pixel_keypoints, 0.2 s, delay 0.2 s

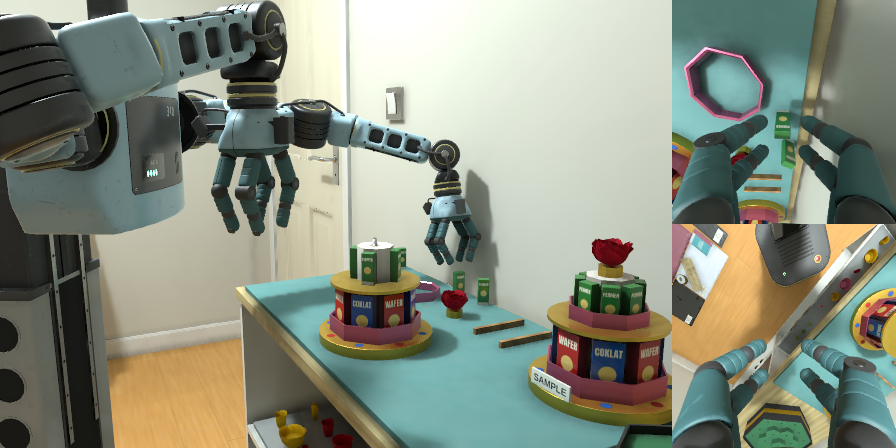R -97 -7 722, 2 98 18, 46 -17 87, 35, tips 19 -26 131, 19 25 131, -19 26 131, -19 -26 131. L 258 72 1272, 10 99 -1, 91 -9 41, 33, tips 18 25 131, 19 -25 131, -19 -25 131, -19 25 131. Base. Camera 398, -2 -98 -18

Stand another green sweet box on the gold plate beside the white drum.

R417344500407496497435485503t500501500i500500500m500500500r500501500 L610482503626560503604566502i500500500m500500500r500500500
